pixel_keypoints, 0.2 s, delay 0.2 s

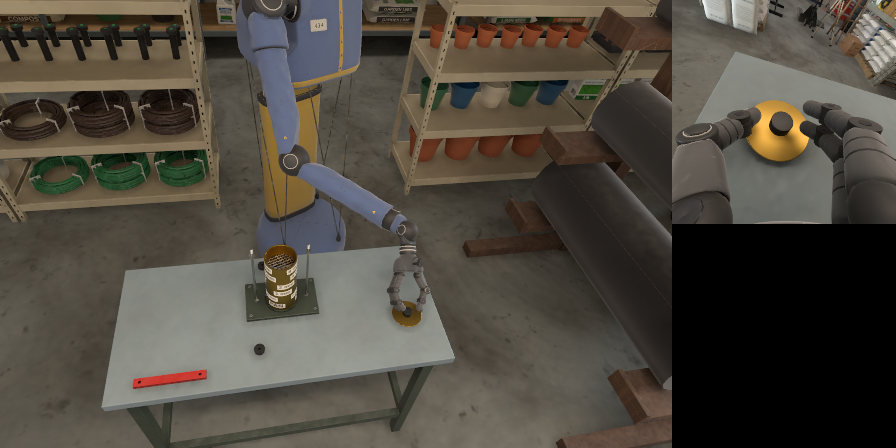R 255 283 1543, -1 98 -20, -93 -8 -35, 53, tips 0 -42 177, 15 34 178, -15 33 178. Base. Camera 1345, 8 -68 -73

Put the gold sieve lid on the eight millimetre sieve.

R571573502577624499565624506t500515500i500489500m500490500 B500500500
